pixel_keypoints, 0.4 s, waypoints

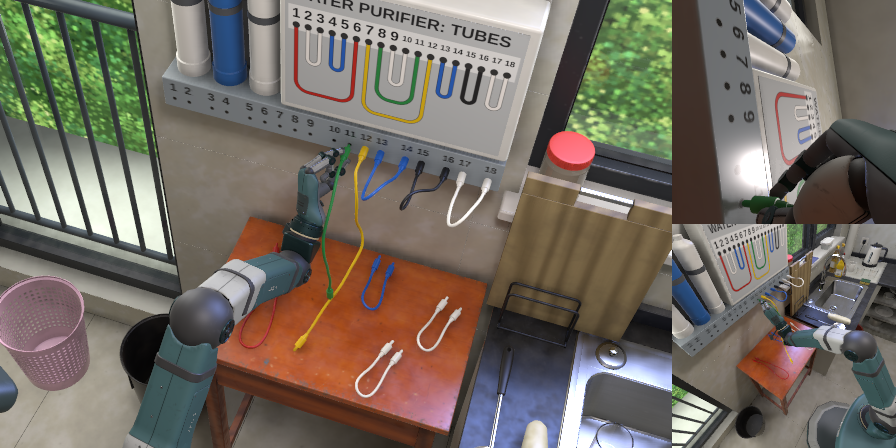R 11 -128 1676, 72 -64 28, -36 -69 -63, 3, tips 17 33 124, 17 58 125, 7 45 62. Base. Camera 1649, 4 -63 -78

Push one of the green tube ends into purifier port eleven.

R462454504508401503504392505t500512496i501490496 B500500500
